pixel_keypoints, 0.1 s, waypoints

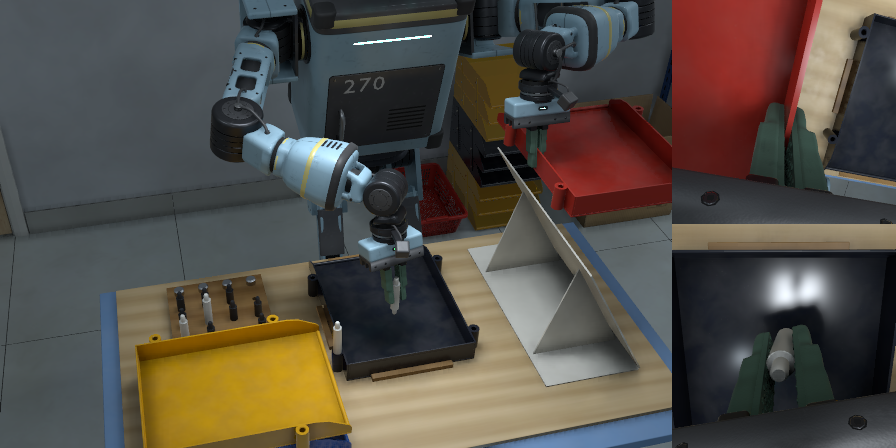R 112 133 1645, 11 91 40, -90 27 -36, 15. L 377 -121 1651, 6 92 38, -97 14 -19, 3. Base. Camera 1240, 0 -80 -60

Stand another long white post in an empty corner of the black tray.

R581522502591604500582609503 L699311500694403500702402499 B500500500
